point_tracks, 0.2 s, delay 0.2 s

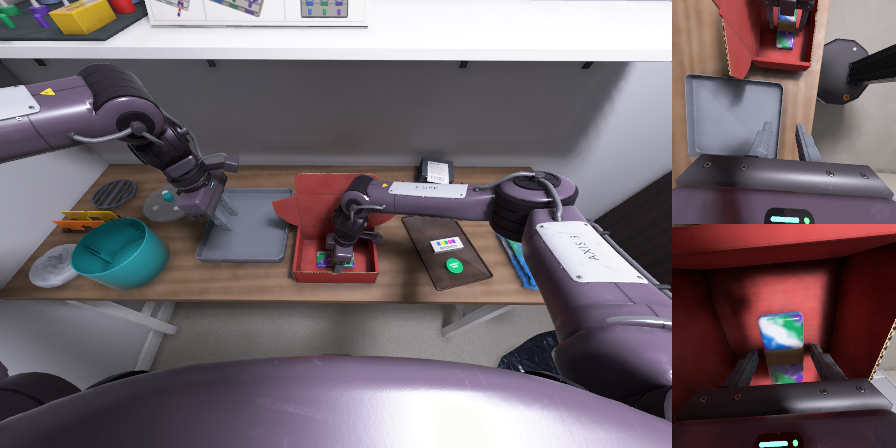R 1 107 726, -18 57 80, 0 81 -58, 75. L -248 -12 541, 18 57 80, 0 81 -58, 33. Base. Head 0 54. Camera 678, 0 -58 -82
0: (343.2, 237.0, 0.630)
1: (335.4, 243.9, 0.753)
2: (335.4, 271.0, 0.698)
10: (195.2, 180.9, 0.445)
11: (225.9, 227.1, 0.526)
12: (232.0, 208.9, 0.556)
base: (0.000, 0.000, 0.000)
head: (0.002, 0.949)

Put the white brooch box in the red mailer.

0: (347.3, 222.7, 0.574)
1: (338.2, 232.7, 0.698)
2: (338.4, 261.2, 0.643)
10: (195.3, 180.8, 0.445)
11: (225.9, 227.0, 0.526)
12: (232.0, 208.9, 0.556)
head: (0.000, 0.949)
